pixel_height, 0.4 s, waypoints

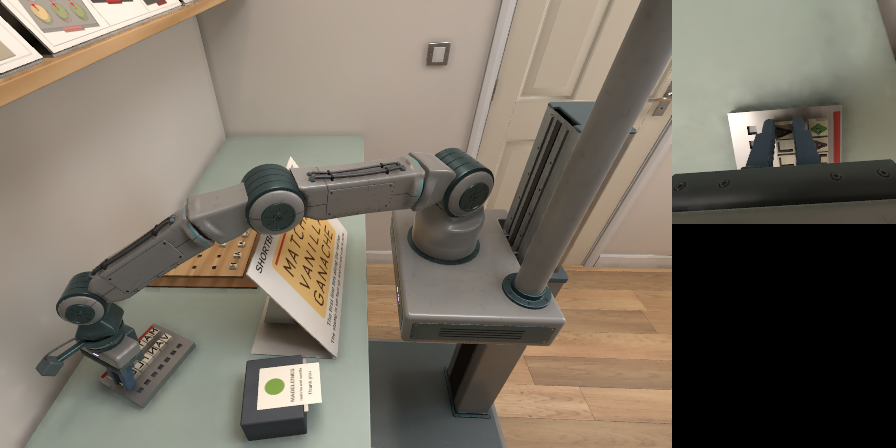R -446 677 340, -7 99 -14, -91 -1 41, 19. Base. Camera 710, -2 64 77, 100 3 0

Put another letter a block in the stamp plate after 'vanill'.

R123379031500500499515 B500500500
